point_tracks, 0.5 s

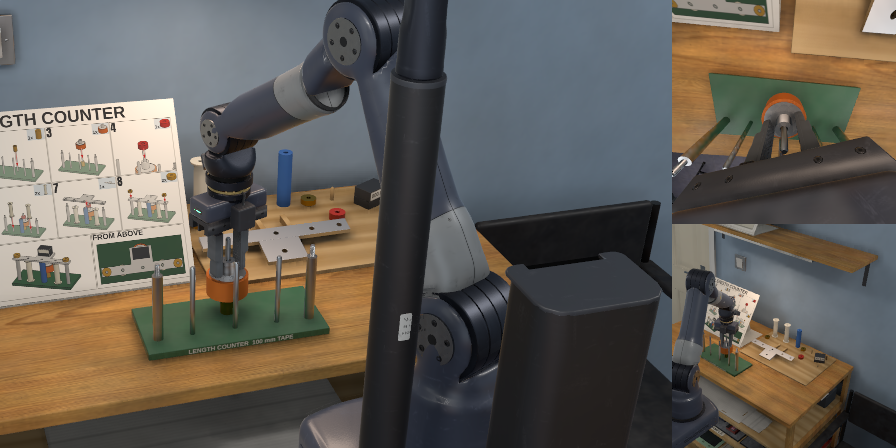R -164 61 1699, -6 89 45, 74 -27 62, 32. Base. Camera 1805, 6 -89 -46
0: (228.0, 191.8, 1.644)
1: (212.9, 268.2, 1.683)
2: (240.2, 258.2, 1.715)
base: (0.000, 0.000, 0.000)

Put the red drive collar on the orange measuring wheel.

0: (229.4, 165.3, 1.627)
1: (214.0, 242.8, 1.666)
2: (241.8, 233.2, 1.698)
